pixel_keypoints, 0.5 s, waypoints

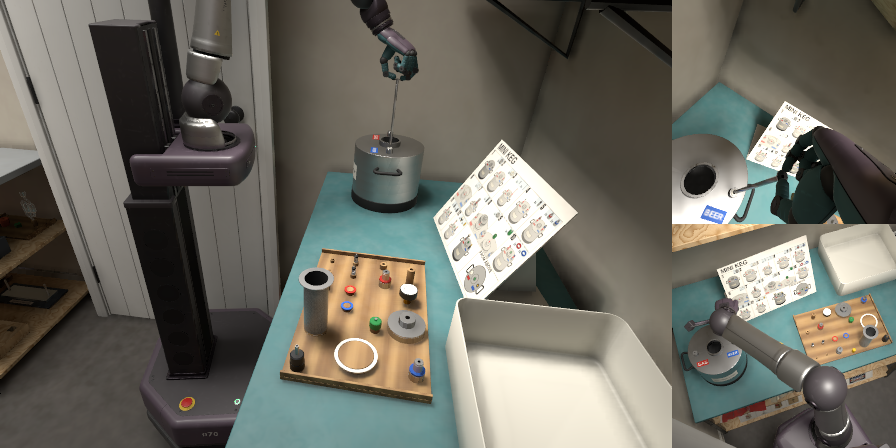R 169 -389 1086, -7 86 50, 96 19 -19, 3, tips 17 33 106, 19 58 108, 6 43 67, -10 41 60, -21 40 54. Base. Camera 1394, 4 -86 -51

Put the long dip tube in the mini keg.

R567224506557294505562295506t500501499i500496498m500500500r500500500l500500500 B500500500
